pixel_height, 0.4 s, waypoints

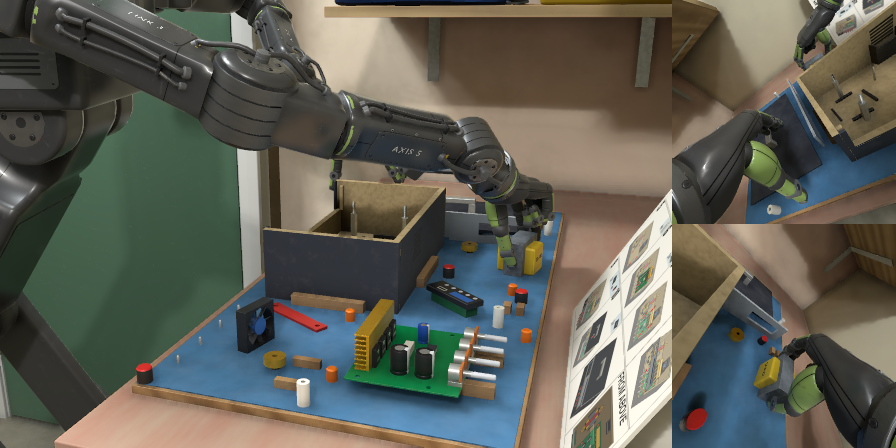R 263 342 1014, 28 96 11, 53 -24 81, 61, tips 15 10 124, 24 85 126, 7 86 125, -10 40 60, -21 40 55. L 50 300 1256, 17 98 -6, -94 18 29, 96, tips 15 12 123, 21 -106 124, 4 -106 125, -13 -107 122, -28 -104 102. Base. Camera 390, 0 29 96, 100 1 0

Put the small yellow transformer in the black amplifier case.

R517226076500499500485t502530495i499484499m500483497r500501497l500501498 L365179089 B500500500
